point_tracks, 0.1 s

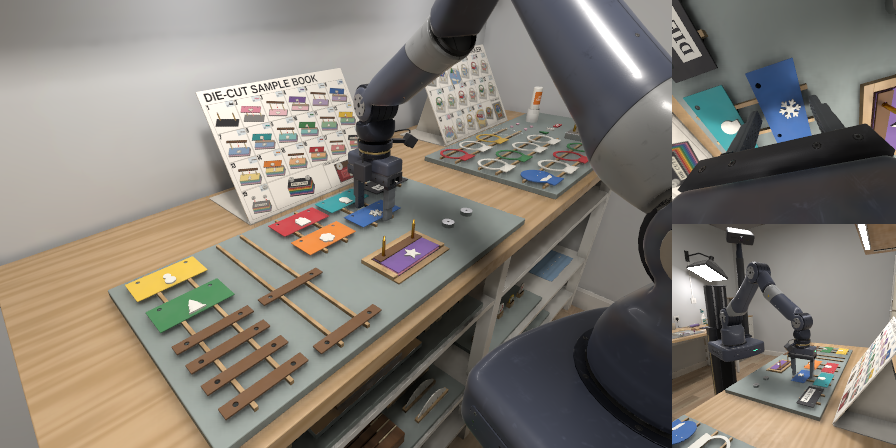R 81 -33 849, 2 87 50, 68 35 -65, 70. Base. Camera 428, -2 -87 -50
0: (373.7, 154.5, 0.790)
1: (357.4, 200.9, 0.879)
2: (388.3, 214.6, 0.820)
base: (0.000, 0.000, 0.000)

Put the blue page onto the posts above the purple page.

0: (373.3, 154.7, 0.789)
1: (359.7, 202.1, 0.872)
2: (384.9, 213.3, 0.826)
